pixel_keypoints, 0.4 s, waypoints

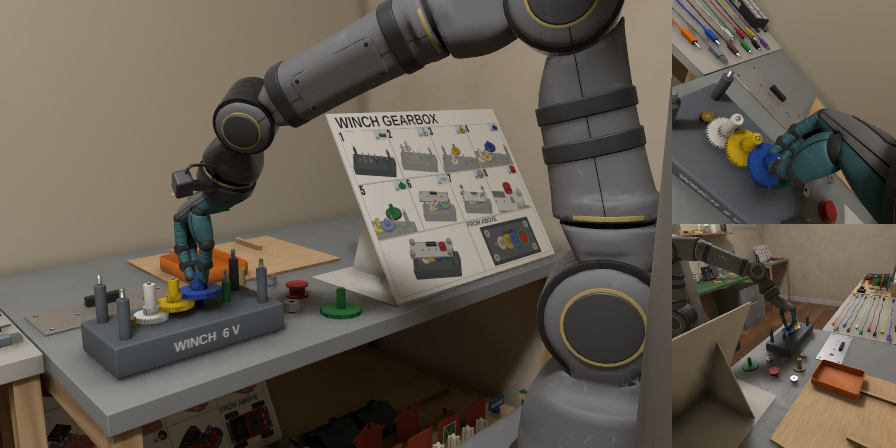R -166 58 735, 1 98 21, -66 -15 74, 5, tips 12 31 104, 20 48 106, 5 49 105. Base. Camera 290, -1 -98 -20

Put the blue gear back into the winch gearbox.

R357423500369573498357566503t500499500i500502500m500502500
